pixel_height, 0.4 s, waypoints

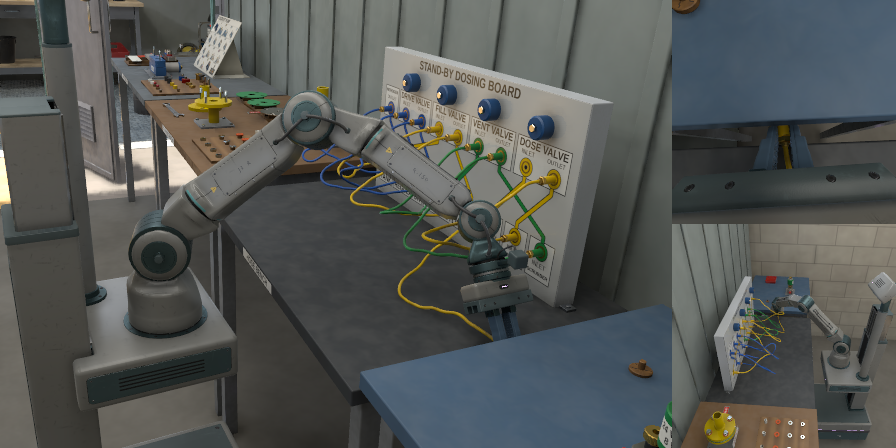R 320 591 934, 24 83 -50, -90 0 -44, 14. Base. Camera 604, 2 37 93, 100 -4 0

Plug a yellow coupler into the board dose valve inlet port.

R458286105496450496486 B500500499
